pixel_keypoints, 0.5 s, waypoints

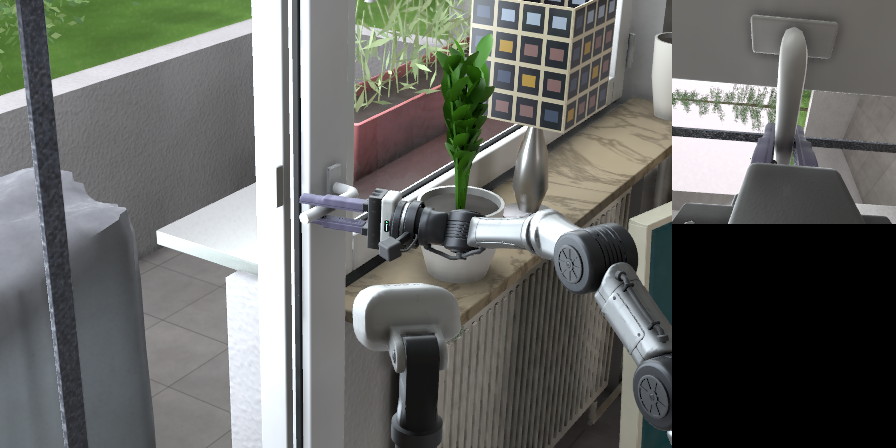R -40 -23 1669, -94 -15 30, -2 92 40, 18. Camera 1825, 1 -91 -41

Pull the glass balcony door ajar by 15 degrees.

R600534446523499457523519453
